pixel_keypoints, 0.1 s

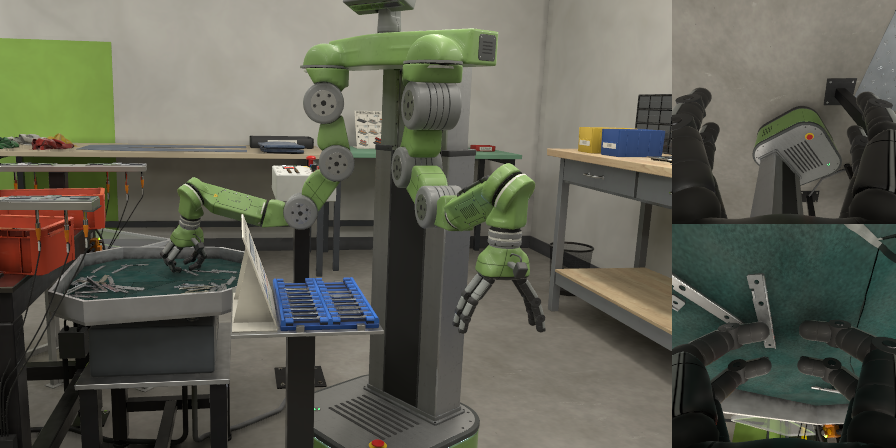R -463 134 1954, -24 87 43, -76 11 -64, 23, tips 18 -19 131, 18 20 131, -18 20 131, -18 -20 131. L 306 185 1218, -2 98 18, -99 0 -11, 126, tips 18 74 147, 18 -74 147, -18 -74 147, -18 74 147. Base. Camera 514, 2 -98 -18

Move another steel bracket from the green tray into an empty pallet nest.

R356507502356558500346560503t501499500i500500500m500500500r500500500 L665553500623646500698645500 B500500500
